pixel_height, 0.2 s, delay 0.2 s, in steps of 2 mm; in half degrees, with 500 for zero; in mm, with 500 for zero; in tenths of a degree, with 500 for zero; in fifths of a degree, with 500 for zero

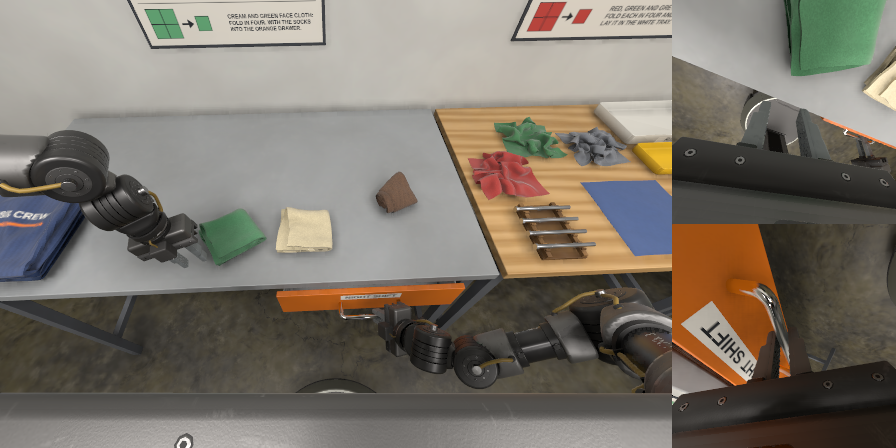R 112 762 242, -37 75 55, 4 61 -79, 12. L -320 559 305, 16 99 5, 94 -17 29, 33. Base. Head 0 54. Camera 1486, 0 81 58, 100 0 0

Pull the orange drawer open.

R378328362499500500496 L192258464 B500500500 E500500
